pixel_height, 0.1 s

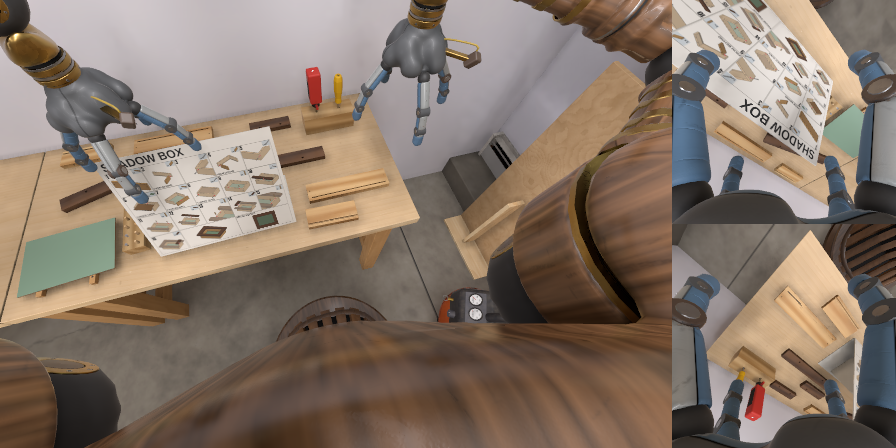R 158 438 521, 0 100 0, -97 0 -26, 195, tips 0 -110 179, 109 0 179, 0 109 179, -109 0 179. L -420 438 369, 0 100 0, 26 0 -97, 195, tips 0 110 179, 110 0 179, 0 -110 179, -110 0 179. Base. Camera 745, 0 91 42, 100 0 0

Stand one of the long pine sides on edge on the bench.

R401105306t500500500i500500500m500500500r500500500 L147150310500497500500t500497500i497500500m500503500r503500500 B500500500
